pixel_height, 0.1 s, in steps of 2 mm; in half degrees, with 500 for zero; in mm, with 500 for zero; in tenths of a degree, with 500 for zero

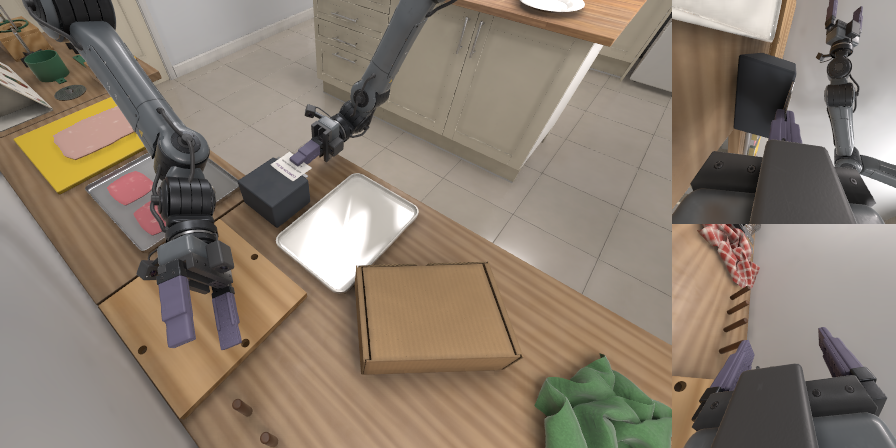R -163 403 135, 33 18 -93, -21 -94 -26, 94. L -95 509 578, -67 8 -74, 2 -99 -12, 2. Base. Camera 1446, -1 79 61, 100 1 0

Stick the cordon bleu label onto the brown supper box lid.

R207335521 L296159471496500496498 B500500500
